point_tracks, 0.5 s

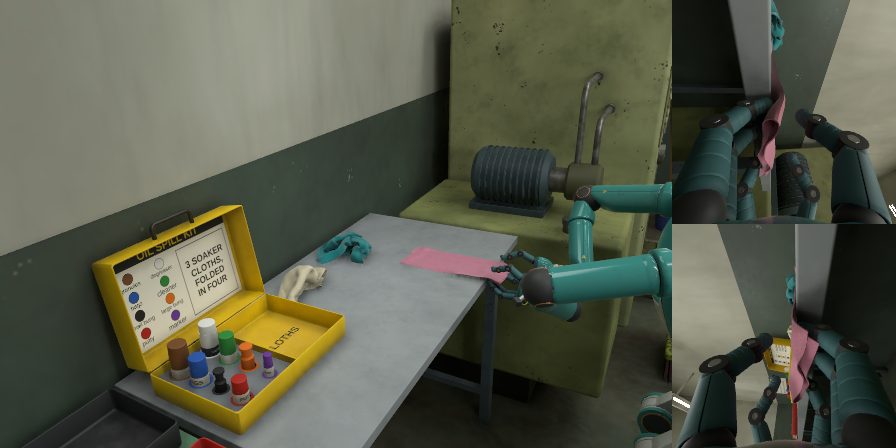R 546 130 1713, -95 -18 27, -6 92 40, 24, tips 0 -21 145, 12 20 147, -12 20 147. L 493 162 1638, -70 -34 64, 3 -90 -44, 24, tips 0 21 145, 12 -20 147, -12 -20 147. Base. Camera 1643, -6 -93 -37
0: (542.1, 270.3, 1.681)
1: (504.4, 256.9, 1.704)
2: (502.0, 268.9, 1.722)
3: (0.000, -0.021, 0.145)
4: (0.012, 0.020, 0.147)
5: (-0.012, 0.020, 0.147)
10: (529.8, 291.4, 1.562)
11: (495.0, 269.1, 1.628)
12: (492.7, 281.2, 1.648)
13: (0.000, 0.021, 0.145)
14: (0.012, -0.020, 0.147)
15: (-0.012, -0.020, 0.147)
base: (0.000, 0.000, 0.000)

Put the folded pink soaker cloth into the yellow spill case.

0: (542.2, 270.2, 1.680)
1: (504.1, 258.7, 1.707)
2: (502.5, 266.9, 1.719)
3: (0.000, -0.014, 0.145)
4: (0.012, 0.012, 0.147)
5: (-0.012, 0.012, 0.147)
10: (529.8, 291.3, 1.562)
11: (494.7, 270.9, 1.631)
12: (493.1, 279.3, 1.645)
13: (0.000, 0.014, 0.146)
14: (0.012, -0.012, 0.147)
15: (-0.012, -0.012, 0.147)
